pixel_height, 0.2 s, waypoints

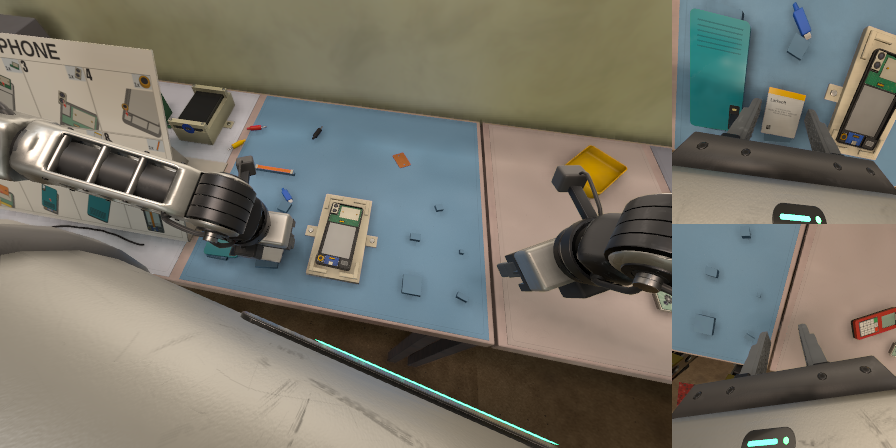R 275 409 168, 6 95 30, 94 -15 29, 40. L -118 479 244, 5 96 28, 99 0 -16, 61. Base. Head 22 60. Camera 502, 0 87 50, 100 0 0

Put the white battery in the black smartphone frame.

R521263093 L270239023500500500484 B500500500 E499500
